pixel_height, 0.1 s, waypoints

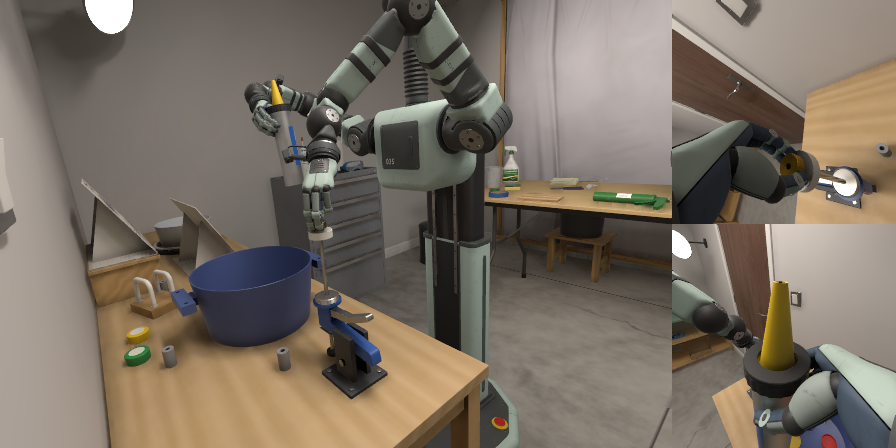R -138 -49 916, 70 64 -33, -44 1 -90, 46, tips 12 9 104, 18 67 105, 4 68 105, -11 64 102. L -46 144 598, 1 100 0, 15 0 99, 19, tips 15 -23 104, 20 -54 105, 5 -55 105, -8 -34 51. Base. Camera 433, -2 24 97, 100 10 0

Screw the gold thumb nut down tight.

R281125483500499500486t501523496i500489499m501492498r500496499 L318223288500579499485t499480493i499508497m499507497r500500499 B500500500
